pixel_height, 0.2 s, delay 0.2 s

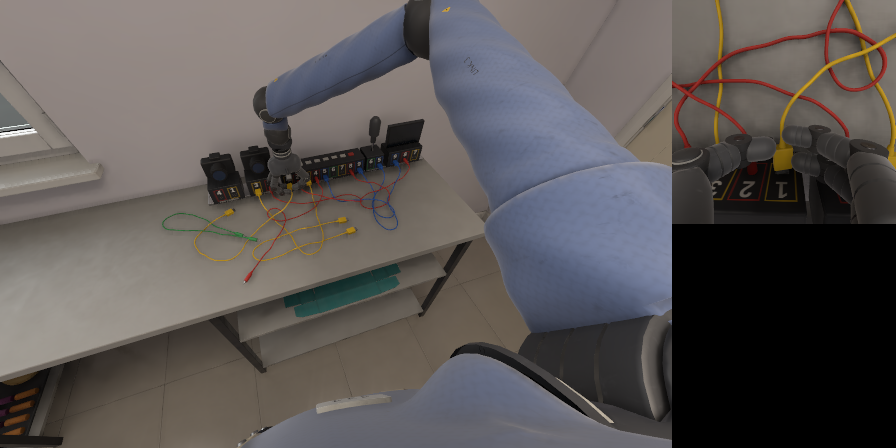R -175 667 751, -1 99 14, -97 3 -24, 10, tips 0 -20 159, 15 7 161, -15 19 161. Base. Head -19 49. Camera 709, 0 76 65, 100 0 0

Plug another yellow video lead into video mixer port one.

R290188040491497507490t500507497i500493496m500493497 B500500500
